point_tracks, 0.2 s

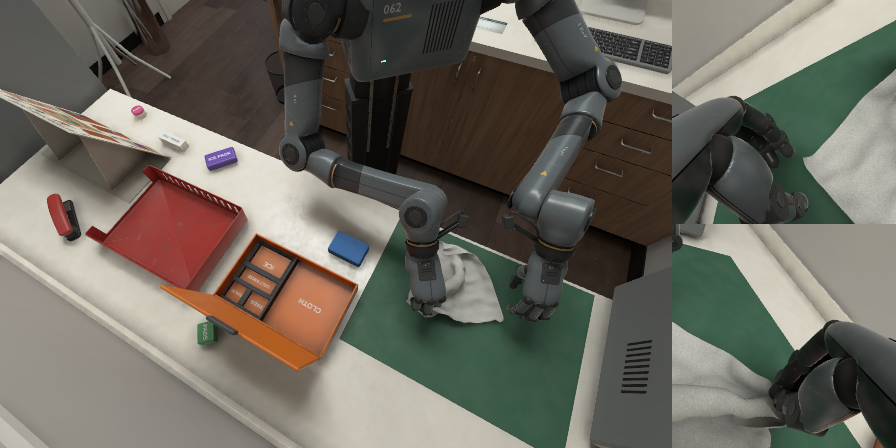R 204 167 719, 8 55 83, 7 83 -55, 0, tips 16 47 119, 24 52 124, 6 56 125, -13 48 121. L 398 161 709, 4 46 89, 14 -88 45, 36, tips 17 -20 123, 26 -73 124, 6 -73 125, -15 -73 121. Base. Camera 800, -5 -45 -89
0: (435.3, 275.3, 0.619)
1: (424.5, 292.8, 0.725)
2: (426.5, 301.4, 0.714)
3: (0.016, 0.047, 0.119)
4: (0.024, 0.052, 0.124)
5: (0.006, 0.056, 0.125)
6: (-0.013, 0.048, 0.121)
10: (543.8, 279.1, 0.602)
11: (513.2, 283.4, 0.722)
12: (516.1, 308.2, 0.696)
13: (0.017, -0.020, 0.123)
14: (0.026, -0.073, 0.124)
15: (0.006, -0.073, 0.125)
16: (-0.015, -0.073, 0.121)
base: (0.000, 0.000, 0.000)

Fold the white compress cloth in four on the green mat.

0: (432.8, 274.6, 0.624)
1: (422.4, 292.3, 0.729)
2: (424.1, 300.8, 0.718)
3: (0.021, 0.070, 0.106)
4: (0.022, 0.034, 0.115)
5: (0.006, 0.044, 0.119)
6: (-0.013, 0.049, 0.121)
10: (541.0, 282.9, 0.602)
11: (510.8, 286.4, 0.721)
12: (514.0, 311.5, 0.696)
